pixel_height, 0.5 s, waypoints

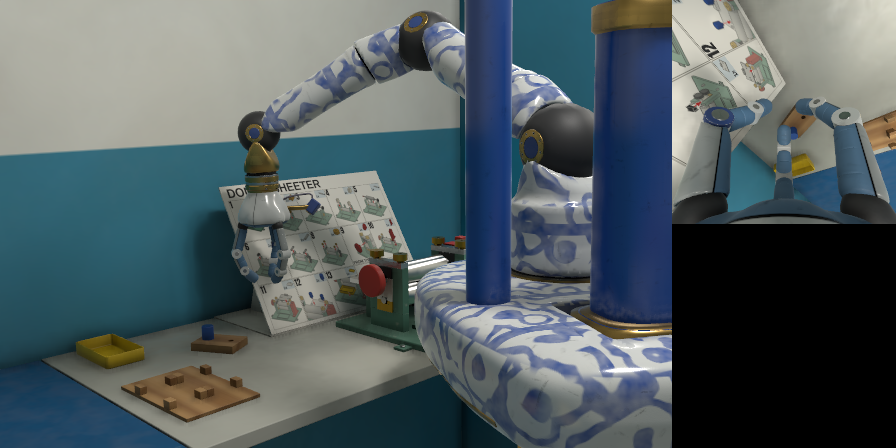R -132 289 1335, 2 100 0, -31 0 -95, 32, tips 0 -24 147, 21 12 147, -21 12 146. Base. Camera 407, 0 15 99, 100 3 0

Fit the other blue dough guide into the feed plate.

R205309066501500501500i500500500m500500500
